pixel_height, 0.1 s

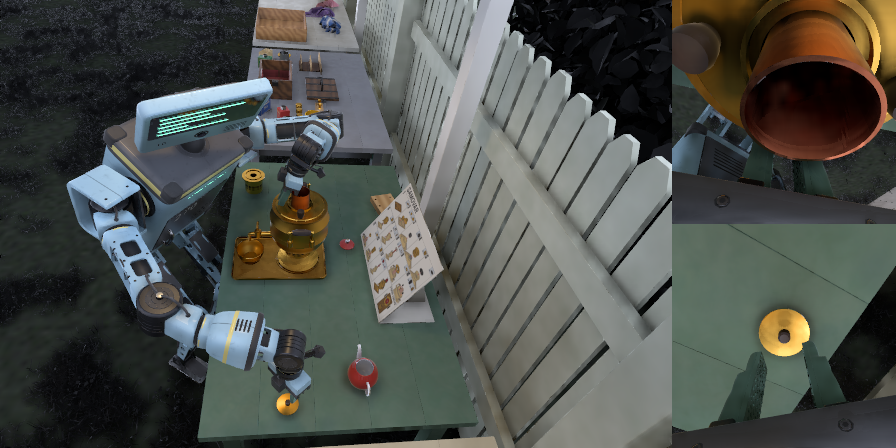R -25 1078 525, 0 100 0, 71 0 -70, 34. L -95 874 1072, -35 94 -3, 9 0 -100, 16. Base. Camera 1155, 6 67 74, 100 -9 0

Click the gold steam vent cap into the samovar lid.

R287396052500500500500 L281199279500500500484 B500500500
